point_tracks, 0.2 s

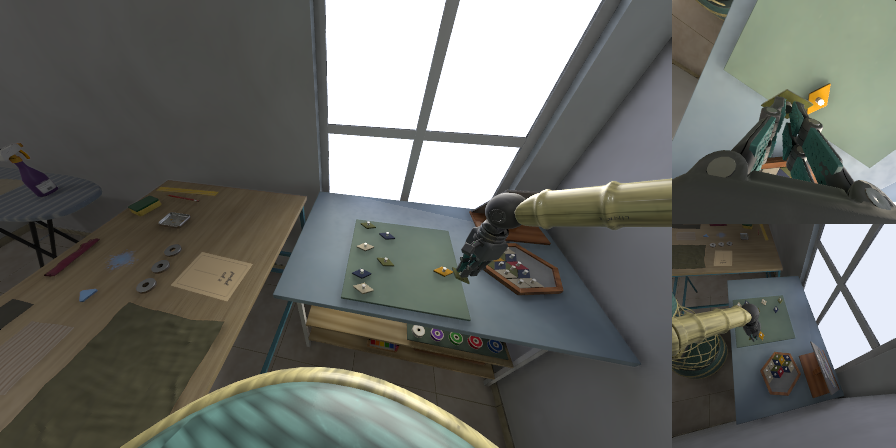R 408 140 699, -1 74 67, -14 -66 74, 9. Camera 669, 0 -75 -67
0: (484.9, 241.7, 0.618)
1: (470.0, 272.4, 0.688)
2: (464.7, 264.7, 0.709)

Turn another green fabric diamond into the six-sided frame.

0: (502.2, 240.7, 0.622)
1: (484.8, 270.2, 0.694)
2: (481.2, 264.9, 0.709)
